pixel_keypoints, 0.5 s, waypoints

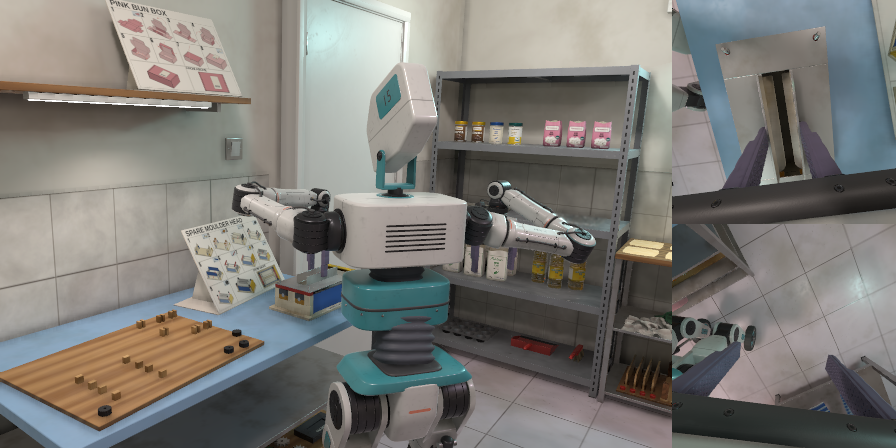R 520 143 1792, -3 98 19, 95 -3 32, 128. L -64 165 1871, -3 98 19, -81 -13 58, 46. Base. Camera 635, 3 -98 -19

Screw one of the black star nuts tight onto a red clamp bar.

R657510500 L482517499472565501489571498
